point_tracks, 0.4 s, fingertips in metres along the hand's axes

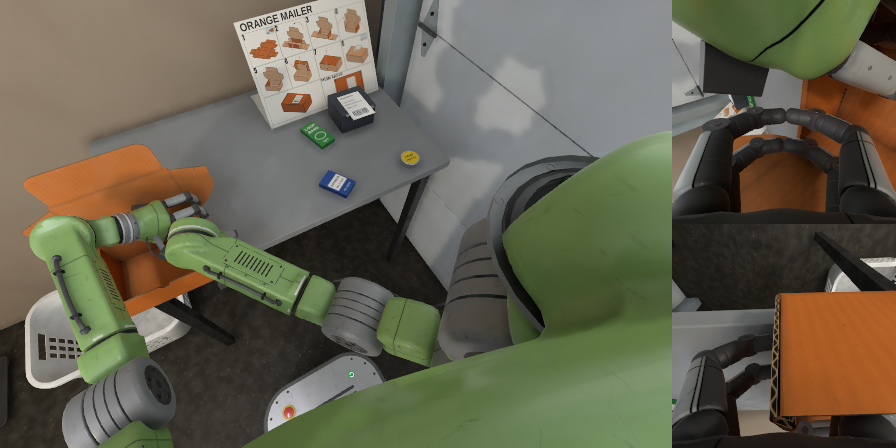R -295 69 770, -20 14 97, -89 40 -24, 6, tips 18 -11 127, 18 11 125, -18 10 126, -18 -11 128. L -316 -24 723, 58 -20 79, -56 61 56, 0, tips 19 8 130, 18 -5 130, -18 -7 130, -18 6 130. Base. Camera 1515, 0 -51 -86
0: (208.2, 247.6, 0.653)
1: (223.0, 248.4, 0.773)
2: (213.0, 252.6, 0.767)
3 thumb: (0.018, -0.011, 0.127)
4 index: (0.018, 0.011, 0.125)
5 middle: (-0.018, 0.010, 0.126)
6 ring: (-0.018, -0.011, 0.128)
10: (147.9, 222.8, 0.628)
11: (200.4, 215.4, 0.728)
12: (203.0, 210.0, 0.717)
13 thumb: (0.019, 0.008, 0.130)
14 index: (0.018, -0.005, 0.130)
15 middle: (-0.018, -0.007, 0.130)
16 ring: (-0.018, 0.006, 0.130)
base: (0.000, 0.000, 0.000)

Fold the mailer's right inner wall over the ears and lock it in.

0: (208.2, 248.4, 0.654)
1: (221.8, 249.5, 0.773)
2: (214.1, 252.8, 0.768)
3 thumb: (0.018, -0.006, 0.124)
4 index: (0.018, 0.004, 0.122)
5 middle: (-0.018, -0.007, 0.114)
6 ring: (-0.018, 0.006, 0.115)
10: (153.2, 228.2, 0.647)
11: (203.7, 220.3, 0.747)
12: (206.3, 215.2, 0.736)
13 thumb: (0.019, 0.004, 0.128)
14 index: (0.018, 0.002, 0.126)
15 middle: (-0.018, -0.001, 0.126)
16 ring: (-0.018, 0.000, 0.126)
